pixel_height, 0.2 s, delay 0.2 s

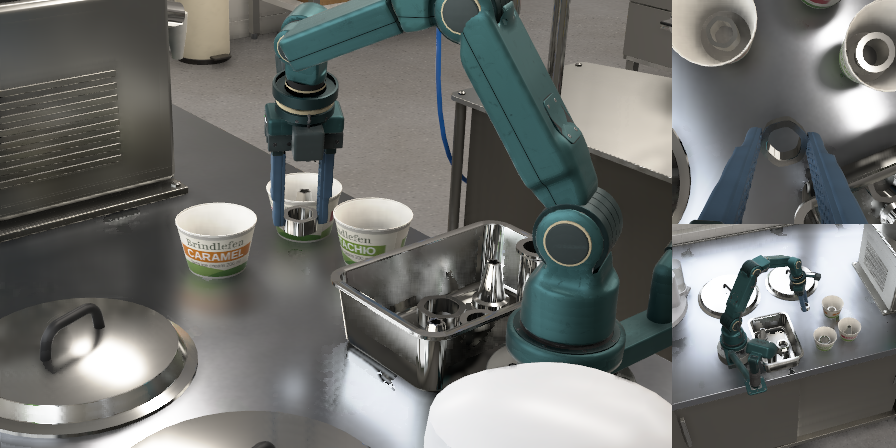R -32 521 1169, -4 97 22, 99 0 17, 39. Camera 640, 1 42 91, 100 -2 0

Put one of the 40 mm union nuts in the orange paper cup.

R248201109510460504461
